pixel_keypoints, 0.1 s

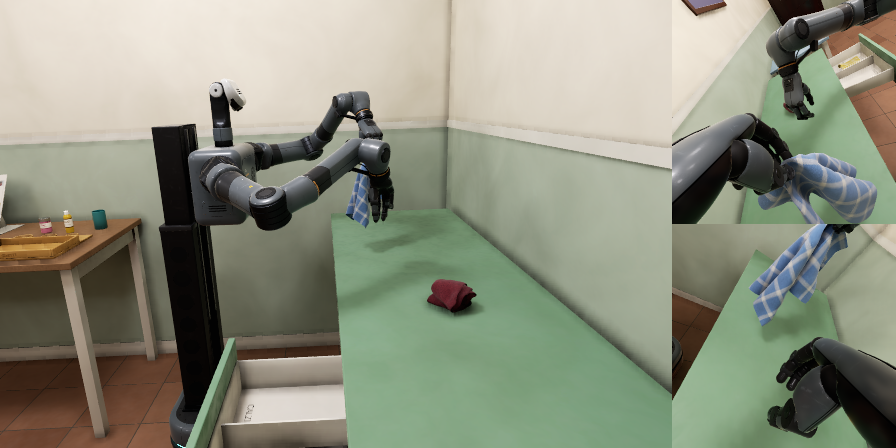R 132 -23 1394, -1 99 13, 35 -12 93, 32, tips 17 23 123, 26 71 124, 6 71 125, -13 40 67. L 117 -241 1598, 4 96 26, -41 -23 89, 0, tips 18 -45 122, 25 -65 123, 6 -54 125, -14 -43 57. Base. Camera 1338, -4 -96 -26

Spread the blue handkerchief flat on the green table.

R542430499539489502543486496t500500500i500500500m500500500r500500500 L531347499530398499533399499t500491497i500499500m500509496r500501501 B500500501
